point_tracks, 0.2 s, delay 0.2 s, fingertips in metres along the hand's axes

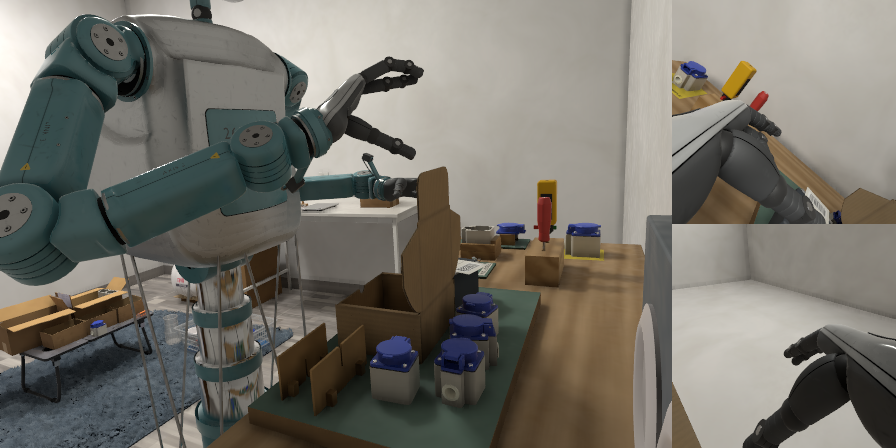R 104 -156 642, 98 13 17, 9 -97 24, 96, tips 15 -12 123, 21 106 124, 4 106 125. L 202 -71 1080, 9 30 -95, -100 5 -8, 72, tips 15 12 123, 16 -105 124, 6 -43 75. Base. Camera 1139, -8 -98 -18
0: (325.1, 97.5, 0.622)
1: (406.4, 150.5, 0.628)
2: (410.2, 76.1, 0.656)
3 thumb: (0.015, -0.012, 0.123)
4 index: (0.021, 0.106, 0.124)
5 middle: (0.004, 0.106, 0.125)
10: (407.8, 182.2, 1.194)
11: (401.0, 193.9, 1.077)
12: (438.8, 192.1, 1.084)
13 thumb: (0.015, 0.012, 0.123)
14 index: (0.016, -0.105, 0.124)
15 middle: (0.006, -0.043, 0.075)
base: (0.000, 0.000, 0.000)

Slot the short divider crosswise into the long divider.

0: (323.7, 140.1, 0.557)
1: (372.1, 228.0, 0.602)
2: (428.8, 158.4, 0.568)
10: (407.7, 182.1, 1.194)
11: (400.9, 193.9, 1.077)
12: (438.7, 192.0, 1.084)
14 index: (0.016, -0.106, 0.124)
15 middle: (0.007, -0.043, 0.074)
